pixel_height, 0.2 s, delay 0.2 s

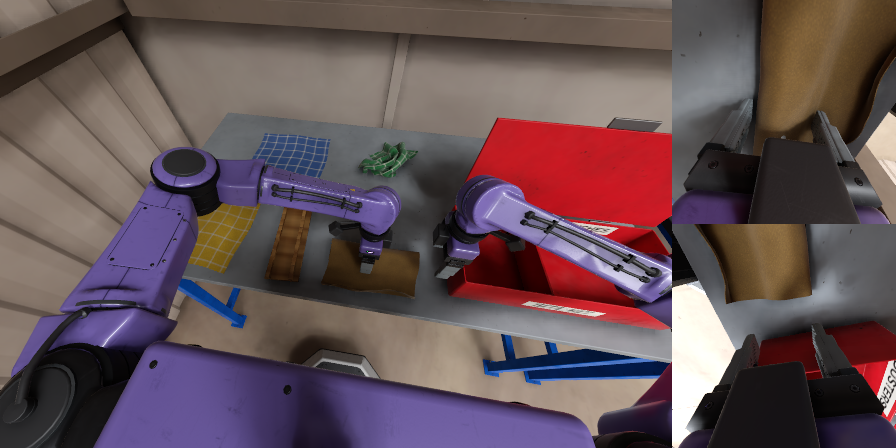R 249 513 248, 0 100 0, 19 0 98, 70. L 85 585 293, 0 100 0, -19 0 -98, 78. Base. Head 9 56. Camera 602, 0 83 56, 100 0 0

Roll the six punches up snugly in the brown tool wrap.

R440257088 L367253016500500500495 B500500500 E500499
